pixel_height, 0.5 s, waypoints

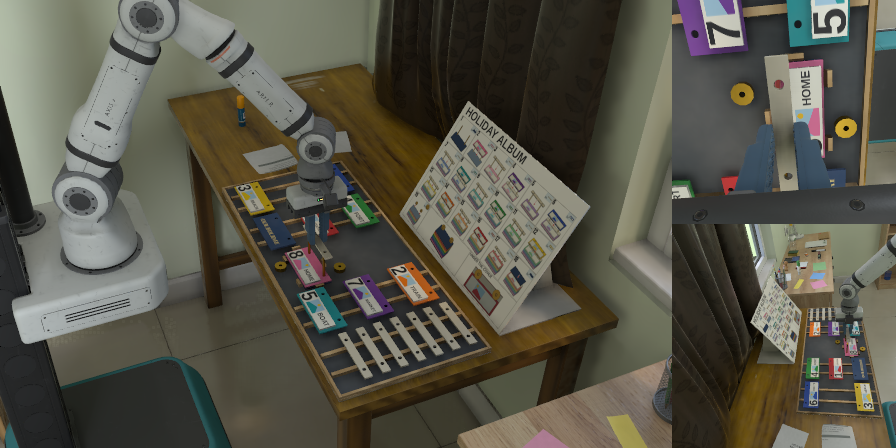R -30 1011 1296, 0 100 -1, -92 0 -40, 15. Camera 1112, 0 60 80, 100 -1 0

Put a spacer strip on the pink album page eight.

R315230102501501501486
